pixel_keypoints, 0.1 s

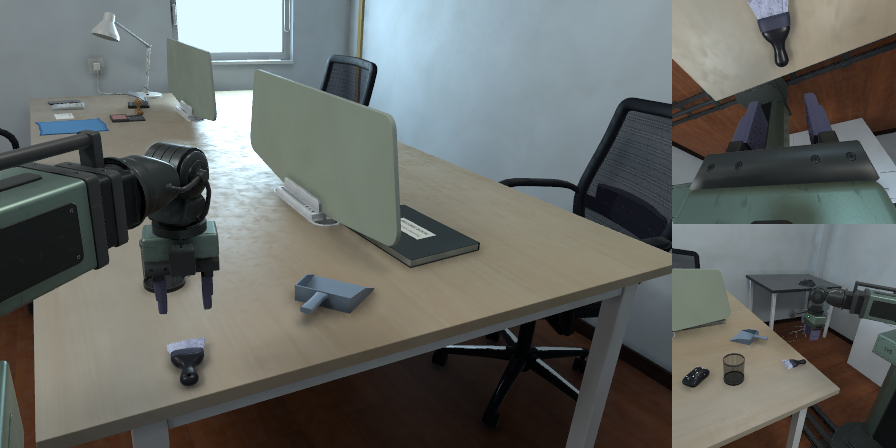R -211 103 767, -4 93 37, 96 -7 27, 48. Base. Camera 1295, 4 -93 -37

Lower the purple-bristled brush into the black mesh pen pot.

R344518514 B500500500
